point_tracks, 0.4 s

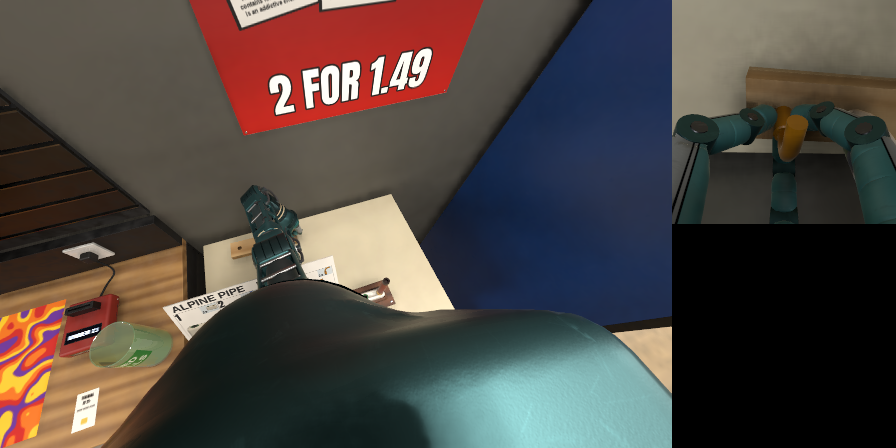R -183 36 918, -7 42 90, -99 -17 0, 12, tips 0 -15 152, 13 7 152, -11 6 152. Base. Camera 856, 0 -50 -87
0: (282.8, 218.7, 0.810)
1: (291.0, 233.3, 0.918)
2: (282.8, 231.9, 0.918)
3: (0.000, -0.015, 0.152)
4: (0.013, 0.007, 0.152)
5: (-0.011, 0.006, 0.152)
base: (0.000, 0.000, 0.000)

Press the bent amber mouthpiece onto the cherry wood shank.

0: (282.6, 218.2, 0.806)
1: (290.3, 232.8, 0.915)
2: (283.1, 231.6, 0.915)
3: (0.000, 0.006, 0.140)
4: (-0.014, -0.007, 0.134)
5: (0.013, -0.008, 0.134)
